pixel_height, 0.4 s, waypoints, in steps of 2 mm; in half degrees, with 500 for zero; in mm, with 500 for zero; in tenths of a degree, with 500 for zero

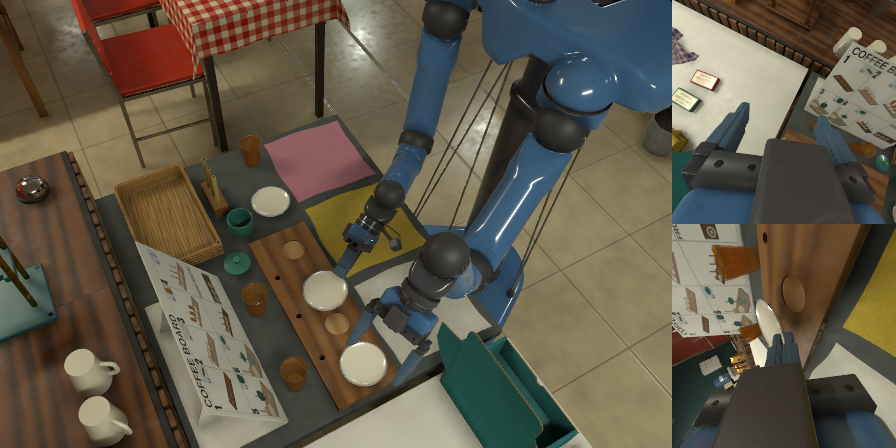R 47 1251 775, -51 59 -63, 37 81 46, 4. L 99 973 429, -46 74 -48, -72 0 70, 94. Base. Camera 2130, 2 81 59, 100 -3 0

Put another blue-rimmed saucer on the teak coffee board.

R352294434500495500496 L376357579 B500500500
